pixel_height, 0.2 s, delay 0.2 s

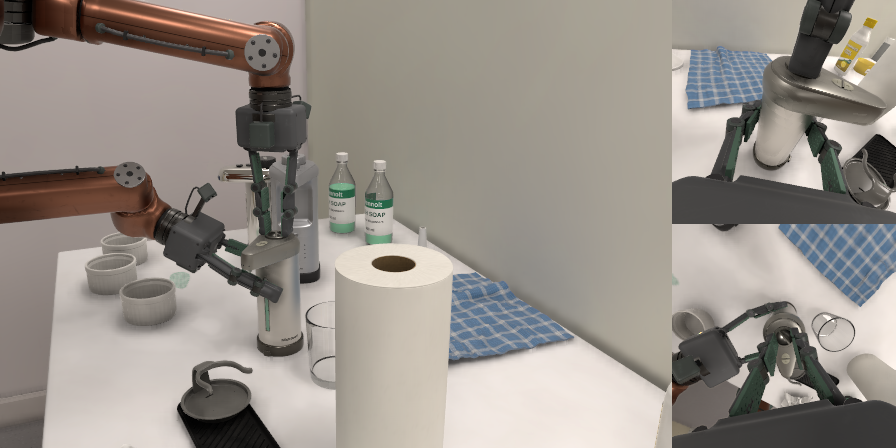R -98 309 945, 0 100 1, 96 0 -27, 24. L -100 411 945, 89 41 -19, -21 0 -98, 68. Camera 531, 0 32 95, 100 1 0

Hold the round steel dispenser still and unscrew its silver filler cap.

R275221220499494500500 L276280119500500500491
